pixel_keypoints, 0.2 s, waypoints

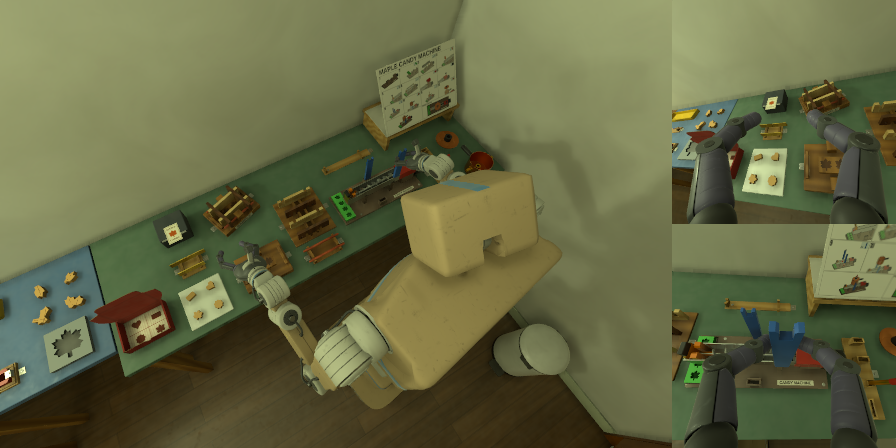R 261 -266 1302, -37 -33 87, 87 -44 20, 23, tips 0 -19 145, 0 20 146. L -317 77 1010, -65 -43 62, 76 -40 52, 51, tips 0 34 145, 0 -33 146. Base. Camera 1303, 1 -45 -89

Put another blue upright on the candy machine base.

R574420504554415504560410503t500531484i500457474 L416566500409527502385544498t500500500i500500500 B500500500
